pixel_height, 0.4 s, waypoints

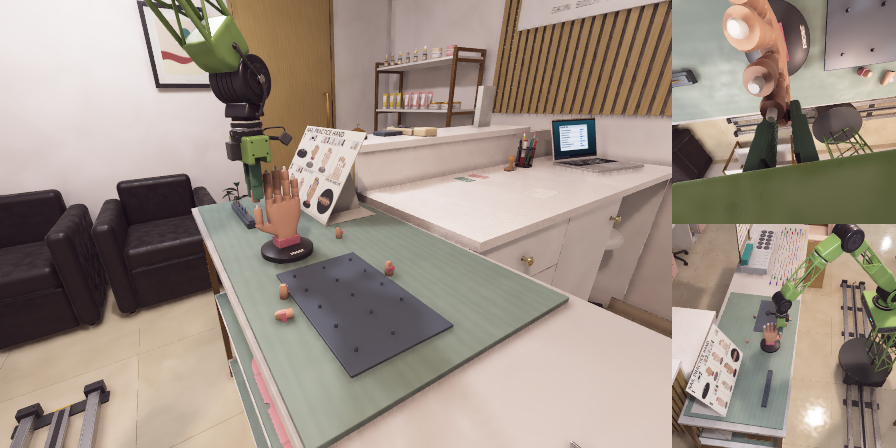R -185 198 654, 0 100 0, 59 0 -81, 17. Base. Camera 362, -1 37 93, 100 3 0

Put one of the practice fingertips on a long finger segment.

R256202155500500500483 B500500500
